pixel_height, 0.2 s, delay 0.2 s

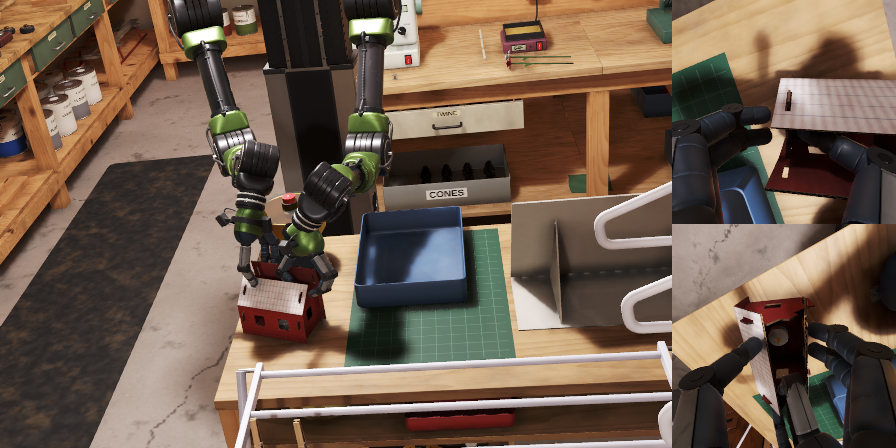R -286 957 1583, 0 100 0, 43 0 90, 45, tips 0 -31 146, 12 31 146, -12 31 146. L -190 991 1521, -4 93 -36, -87 14 47, 22, tips 0 20 129, 12 -20 130, -12 -18 131. Base. Camera 1078, -6 48 88, 99 13 0

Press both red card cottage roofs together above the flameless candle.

R260272119500500500498t500501500i500499500m500499500 L309281116500500500498t500499500i500502500m500500500 B500500500
